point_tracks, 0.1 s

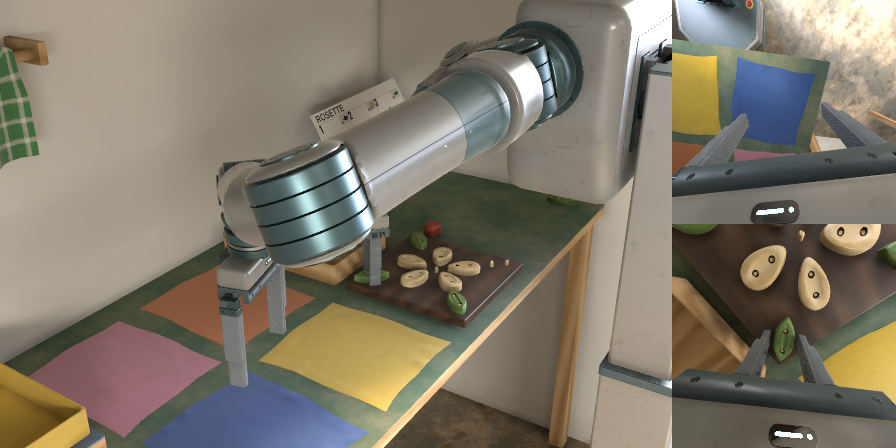R 79 108 1766, 3 90 44, 18 43 -89, 47. L -113 184 1181, 2 90 43, -33 41 -85, 128. Base. Camera 890, -2 -90 -43
0: (370.5, 223.0, 1.714)
1: (367.7, 265.1, 1.796)
2: (374.3, 279.7, 1.737)
10: (252.6, 277.4, 1.129)
11: (236.2, 378.1, 1.118)
12: (277.7, 322.8, 1.244)
base: (0.000, 0.000, 0.000)

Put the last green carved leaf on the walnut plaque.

0: (370.3, 218.2, 1.709)
1: (367.5, 260.6, 1.791)
2: (374.2, 275.1, 1.732)
10: (252.7, 277.3, 1.129)
11: (236.2, 378.0, 1.118)
12: (277.7, 322.8, 1.244)
